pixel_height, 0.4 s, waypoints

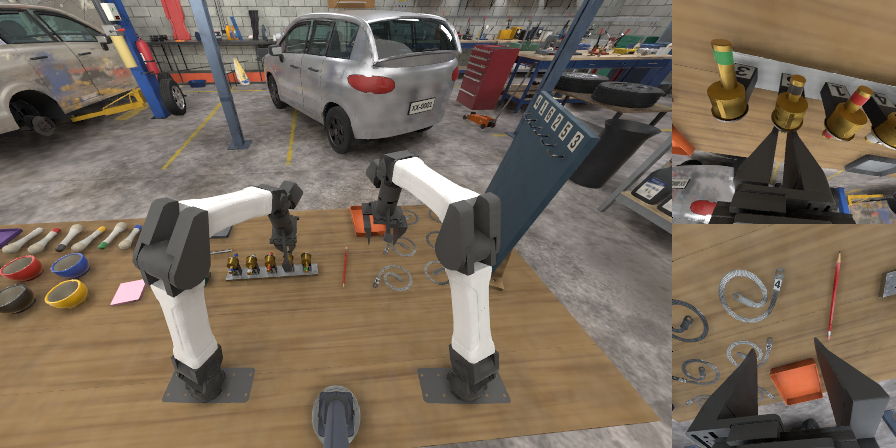R 141 520 480, -4 100 5, -100 -4 -1, 75. L -156 582 486, -2 95 31, -100 0 -7, 12. Camera 651, 0 68 73, 100 0 0

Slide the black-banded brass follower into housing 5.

R381240131500500500500 L288252069500500500489
